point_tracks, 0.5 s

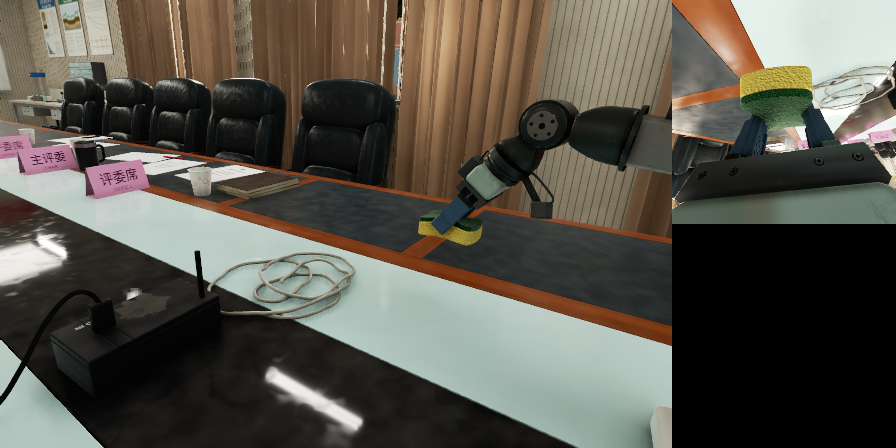R 198 -7 706, -47 61 63, -64 26 -73, 46. Camera 359, 1 -94 -33
0: (497.5, 171.7, 0.630)
1: (455.6, 214.5, 0.730)
2: (439.2, 224.1, 0.681)

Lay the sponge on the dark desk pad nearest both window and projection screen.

0: (542.6, 172.4, 0.692)
1: (500.0, 212.3, 0.792)
2: (486.5, 220.2, 0.747)
